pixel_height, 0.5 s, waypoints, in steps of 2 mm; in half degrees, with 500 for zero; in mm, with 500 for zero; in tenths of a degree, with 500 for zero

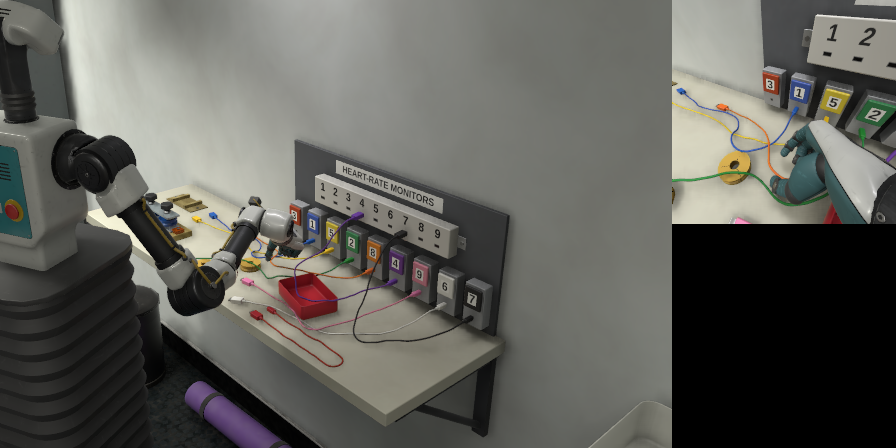R -161 898 1811, -41 85 34, 64 0 77, 19, tips 15 23 124, 15 70 125, 6 44 75, -10 40 66, -21 39 60. Base. Camera 1829, 0 41 91, 100 -1 0

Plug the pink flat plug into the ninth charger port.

R250270450500501500501t500500500i499499500m500500500r500500500l500500500 B500500500
